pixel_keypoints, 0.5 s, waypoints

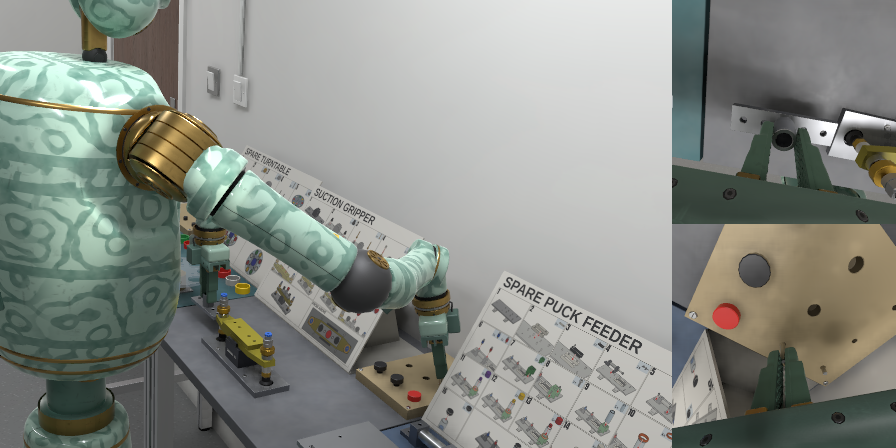R 194 269 1479, 17 95 26, 15 -29 95, 5. L -273 150 1719, -6 95 30, 52 28 -81, 23. Base. Camera 741, 7 -95 -30

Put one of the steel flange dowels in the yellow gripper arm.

R509575504520663514516657510 L373524500375607502370599497 B500500500
